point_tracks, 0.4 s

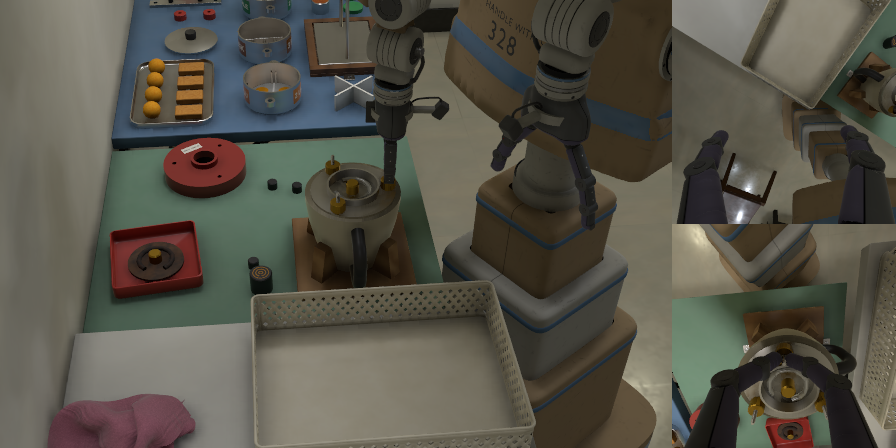R 86 -83 1511, 0 76 65, -4 65 -76, 3, tips 0 -11 144, 0 9 143. L 258 -44 1162, 0 76 65, -63 -51 59, 126, tips 0 75 146, 0 -74 147. Base. Camera 1103, 0 -76 -65
0: (391.0, 110.3, 1.433)
1: (387.9, 167.8, 1.520)
2: (387.9, 176.4, 1.503)
3: (0.000, -0.011, 0.144)
4: (0.000, 0.009, 0.143)
10: (555.5, 107.5, 1.084)
11: (498.4, 160.9, 1.205)
12: (587.0, 217.4, 1.118)
13: (0.000, 0.075, 0.146)
14: (0.000, -0.074, 0.147)
base: (0.000, 0.000, 0.000)

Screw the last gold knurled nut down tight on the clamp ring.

0: (390.2, 107.4, 1.429)
1: (386.7, 165.9, 1.515)
2: (388.0, 173.3, 1.500)
3: (0.000, -0.009, 0.144)
4: (0.000, 0.009, 0.144)
10: (555.2, 107.5, 1.083)
11: (498.0, 161.1, 1.205)
12: (586.7, 217.6, 1.118)
